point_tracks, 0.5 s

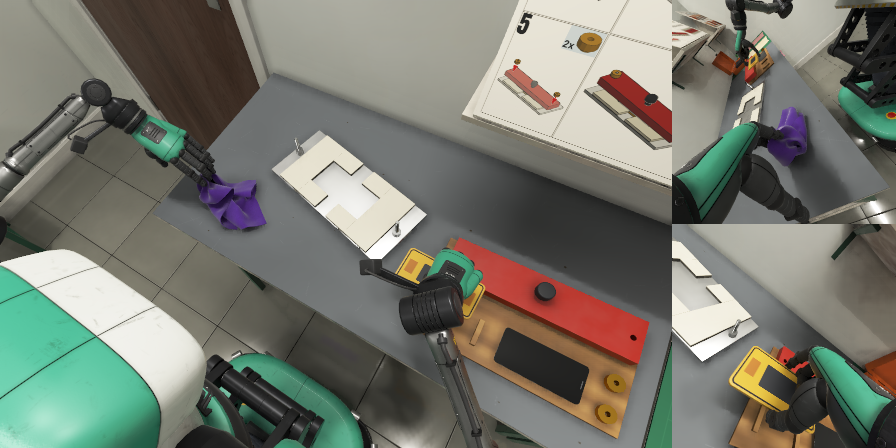R 184 108 703, 10 44 89, 55 -77 32, 43, tips 15 11 125, 15 93 126, 6 45 63, -10 42 56, -22 42 51. L -343 -118 882, 12 41 90, -89 -36 28, 96, tips 15 12 123, 22 -106 124, 4 -106 125, -13 -107 122, -28 -105 102. Base. Camera 783, -10 -44 -89
0: (447.5, 259.0, 0.596)
1: (428.8, 297.6, 0.693)
2: (445.1, 268.8, 0.713)
3: (0.015, 0.011, 0.125)
4: (0.015, 0.093, 0.126)
5: (0.006, 0.045, 0.063)
6: (-0.010, 0.042, 0.056)
7: (-0.022, 0.042, 0.051)
10: (154.1, 138.4, 0.773)
11: (163.2, 162.4, 0.898)
12: (203.2, 179.1, 0.865)
13: (0.015, 0.012, 0.123)
14: (0.022, -0.106, 0.124)
15: (0.004, -0.106, 0.125)
16: (-0.013, -0.107, 0.122)
17: (-0.028, -0.105, 0.102)
base: (0.000, 0.000, 0.000)

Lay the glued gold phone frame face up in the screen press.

0: (395.2, 200.3, 0.641)
1: (385.6, 240.1, 0.742)
2: (400.2, 221.9, 0.755)
3: (0.015, 0.021, 0.124)
4: (0.016, 0.082, 0.127)
6: (-0.011, 0.042, 0.056)
7: (-0.021, 0.041, 0.052)
10: (154.0, 138.4, 0.774)
11: (163.3, 162.5, 0.899)
12: (203.1, 179.0, 0.866)
13: (0.015, 0.013, 0.124)
